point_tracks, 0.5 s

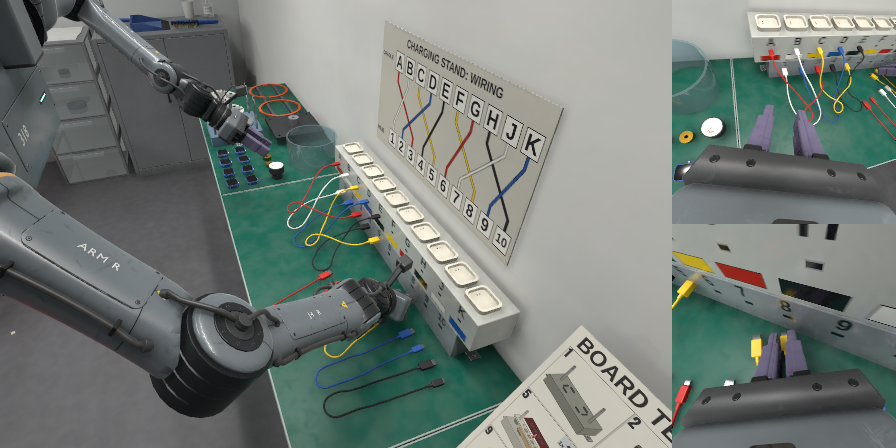R 144 164 919, 45 13 89, 81 37 -46, 12. L -193 -207 1121, 76 50 41, 1 62 -79, 30. Base. Camera 713, 1 -79 -61
0: (380.9, 299.0, 0.813)
1: (393.6, 293.9, 0.926)
2: (406.2, 300.3, 0.911)
10: (225.0, 119.7, 1.072)
11: (262.4, 150.9, 1.101)
12: (264.7, 142.2, 1.140)
base: (0.000, 0.000, 0.000)

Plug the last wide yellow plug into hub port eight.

0: (369.3, 307.1, 0.793)
1: (396.6, 308.1, 0.891)
2: (403.2, 314.0, 0.879)
10: (225.0, 119.7, 1.072)
11: (262.4, 151.0, 1.101)
12: (264.7, 142.3, 1.140)
